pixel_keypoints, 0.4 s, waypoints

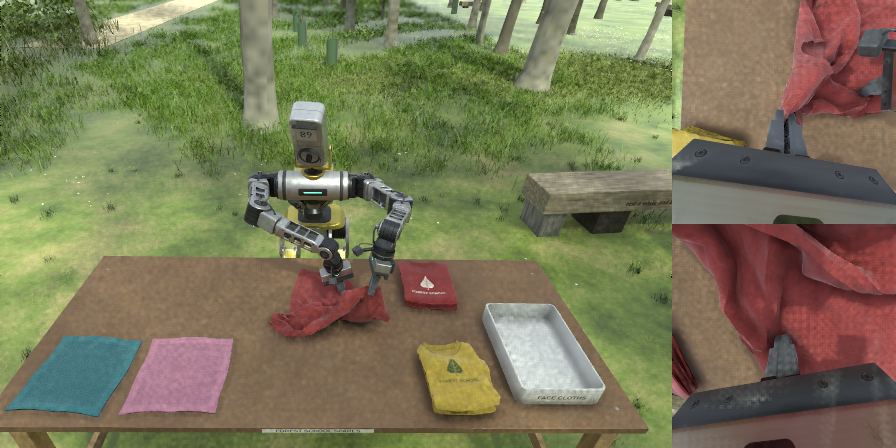R 26 254 1532, 25 81 53, -95 31 -3, 0. L 111 209 1311, -23 91 35, -4 -37 93, 4. Base. Camera 1803, 2 -84 -54

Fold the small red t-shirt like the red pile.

R498565502509601502503603502 L545543495535590498535598492 B500500500
